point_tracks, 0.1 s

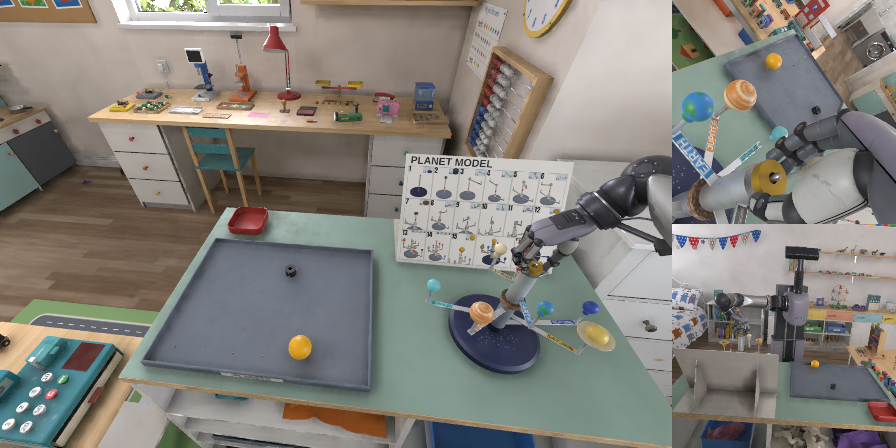R 358 75 535, 0 76 65, -100 -3 3, 25, tips 13 19 105, 20 57 106, 5 57 106, -9 34 55. Base. Head -8 41. Camera 1441, 0 -76 -66
0: (567.6, 212.6, 0.456)
1: (546.3, 265.1, 0.534)
2: (520.7, 264.2, 0.535)
3: (0.013, 0.019, 0.105)
4: (0.020, 0.057, 0.106)
5: (0.005, 0.057, 0.106)
6: (-0.009, 0.034, 0.055)
base: (0.000, 0.000, 0.000)
head: (-0.139, 0.714)

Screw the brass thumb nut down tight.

0: (567.6, 213.4, 0.456)
1: (541.7, 265.6, 0.534)
2: (524.9, 264.5, 0.536)
3: (0.013, 0.022, 0.104)
4: (0.020, 0.053, 0.106)
5: (0.005, 0.052, 0.106)
